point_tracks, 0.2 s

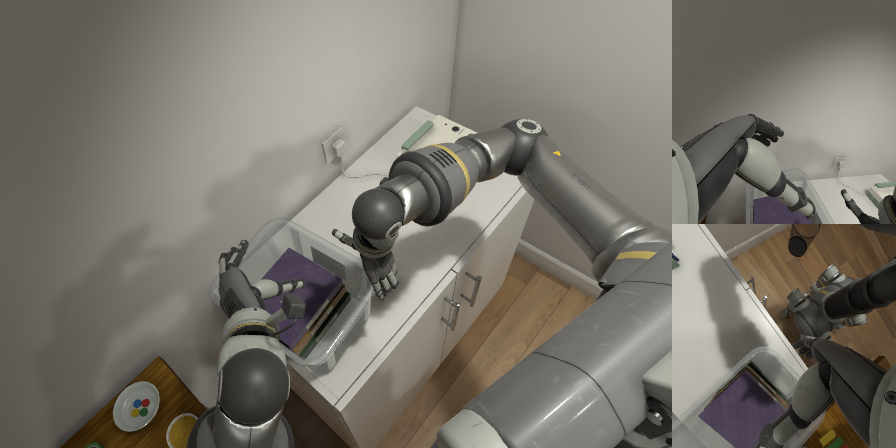R 41 64 824, -52 13 85, 68 66 31, 81, tips 13 -31 88, 18 110 90, 3 110 91, -11 111 88, -26 105 71. L -93 59 630, 39 -28 88, 84 50 -21, 81, tips 13 10 103, 18 -89 104, 3 -89 105, -11 -90 102, -24 -88 86. Camera 1798, -13 -57 -81
0: (398.9, 252.8, 0.722)
1: (338.7, 240.1, 0.808)
2: (375.2, 274.8, 0.839)
3: (0.013, -0.031, 0.088)
4: (0.018, 0.110, 0.090)
5: (0.003, 0.110, 0.091)
6: (-0.011, 0.111, 0.088)
7: (-0.026, 0.105, 0.071)
10: (215.9, 301.4, 0.525)
11: (298.3, 283.4, 0.620)
12: (240.5, 246.5, 0.641)
13: (0.013, 0.010, 0.103)
14: (0.018, -0.089, 0.104)
15: (0.003, -0.089, 0.105)
16: (-0.011, -0.090, 0.102)
17: (-0.024, -0.088, 0.086)

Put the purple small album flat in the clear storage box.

done
